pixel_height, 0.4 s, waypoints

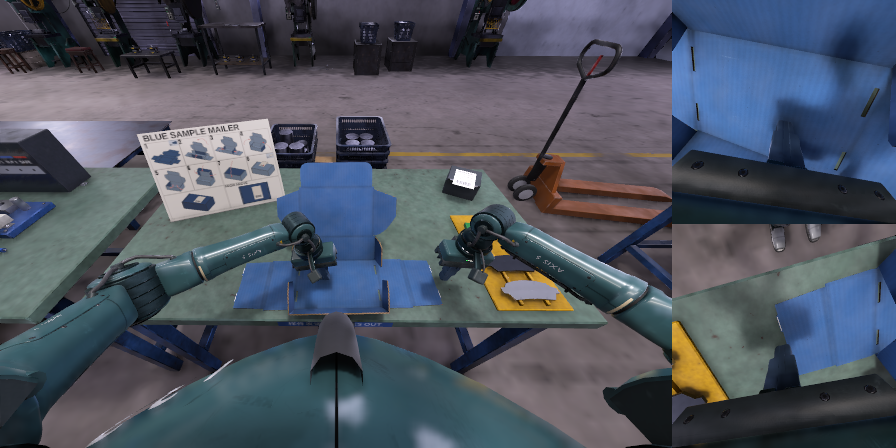R 293 528 322, -11 99 2, -99 -11 3, 0. L -30 569 347, 26 96 1, -96 26 1, 0. Base. Head 0 46. Camera 584, 0 72 70, 100 0 0

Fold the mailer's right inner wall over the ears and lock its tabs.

R447275053498496493500 L325277002500500500500 B500500500
